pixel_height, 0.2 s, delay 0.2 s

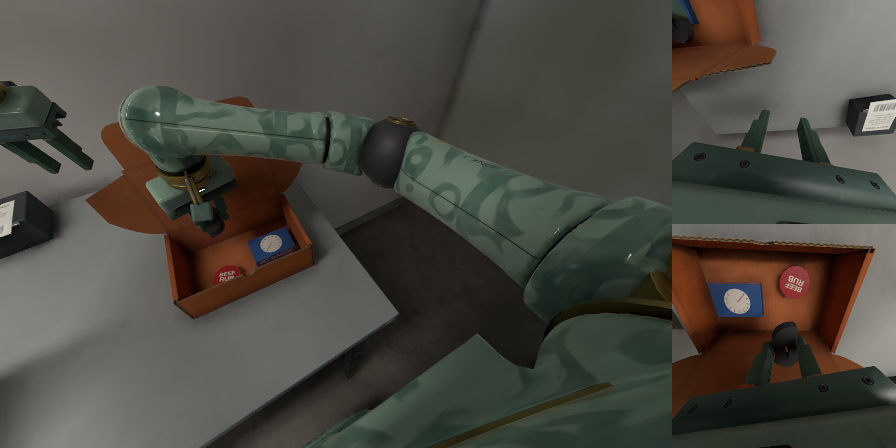R -230 370 314, -11 99 12, -73 0 -68, 31. L -437 266 345, -4 97 25, -99 1 -17, 40. Base. Camera 500, 0 77 63, 100 0 0

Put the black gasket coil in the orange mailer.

R209247052500500501499 L066162234 B500500500
